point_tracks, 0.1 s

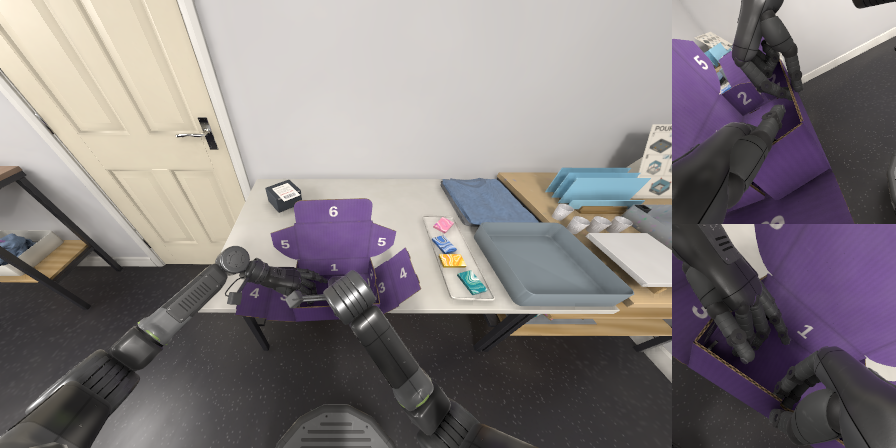R 3 225 594, 1 81 59, -6 -59 81, 0, tips 15 38 124, 23 53 125, 6 53 126, -10 43 56, -22 42 51. L -115 230 659, 22 80 56, -97 25 2, 0, tips 56 -104 74, 21 -84 125, 4 -93 125, -18 -143 99, -40 -121 88. Base. Head 0 41. Camera 1408, 0 -73 -68
0: (336.0, 277.6, 0.523)
1: (336.4, 311.2, 0.585)
2: (335.9, 304.4, 0.602)
3: (0.015, 0.038, 0.124)
4: (0.023, 0.053, 0.125)
5: (0.006, 0.053, 0.126)
6: (-0.010, 0.043, 0.056)
7: (-0.022, 0.042, 0.051)
10: (281.5, 274.1, 0.591)
11: (292.8, 302.1, 0.659)
12: (299.3, 300.4, 0.658)
13: (0.056, -0.104, 0.074)
14: (0.021, -0.084, 0.125)
15: (0.004, -0.093, 0.125)
16: (-0.018, -0.143, 0.099)
17: (-0.040, -0.121, 0.088)
base: (0.000, 0.000, 0.000)
head: (0.001, 0.721)

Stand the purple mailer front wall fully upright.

0: (335.9, 278.1, 0.524)
1: (336.4, 311.9, 0.586)
2: (335.8, 304.5, 0.603)
3: (0.015, 0.037, 0.123)
4: (0.023, 0.055, 0.124)
5: (0.005, 0.055, 0.125)
6: (-0.010, 0.042, 0.056)
10: (281.9, 275.6, 0.596)
11: (292.7, 303.8, 0.663)
12: (299.2, 302.1, 0.663)
13: (0.056, -0.104, 0.075)
15: (0.004, -0.094, 0.125)
16: (-0.017, -0.143, 0.100)
